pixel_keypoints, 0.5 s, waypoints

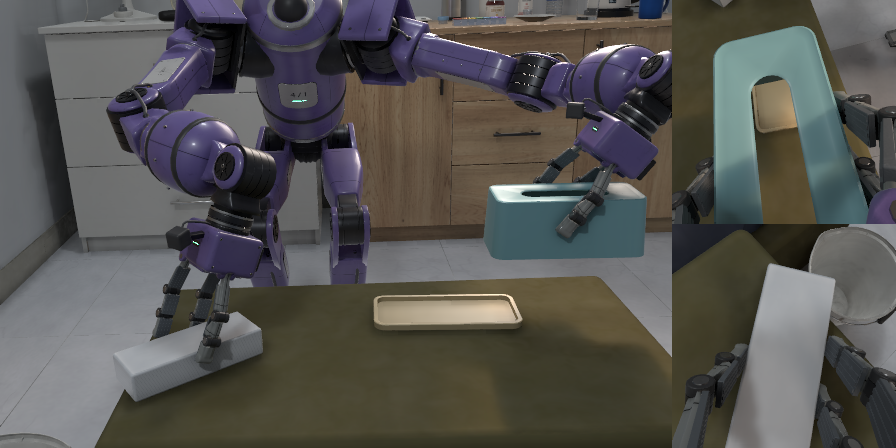R -203 162 956, -31 95 7, -59 -25 76, 73. L 338 -13 1038, -56 77 29, 3 -34 94, 99. Camera 512, -4 -94 -34

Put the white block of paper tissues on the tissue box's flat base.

R405500505404635506365610489 L770392500709470493727503508
